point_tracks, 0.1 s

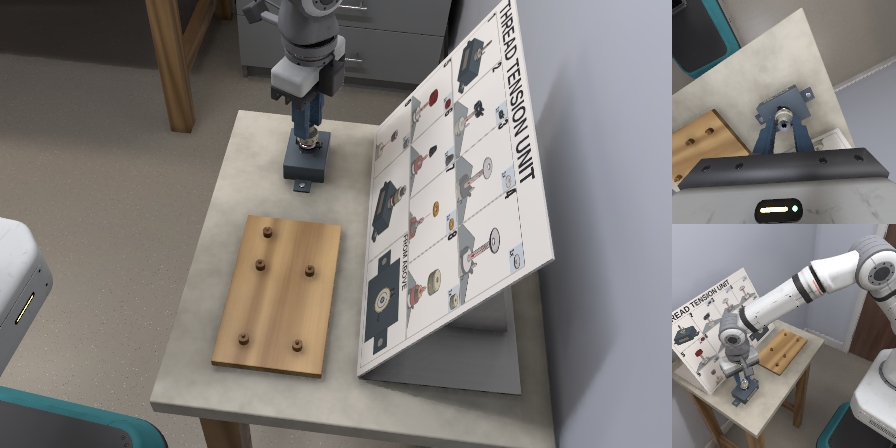R -39 -142 937, -5 62 78, 50 -66 56, 24. Camera 718, 5 -63 -78
0: (308.3, 51.5, 0.843)
1: (298.7, 131.0, 0.925)
2: (315.1, 113.1, 0.949)

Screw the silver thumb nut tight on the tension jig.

0: (307.4, 51.6, 0.843)
1: (306.0, 132.8, 0.923)
2: (308.0, 111.6, 0.951)
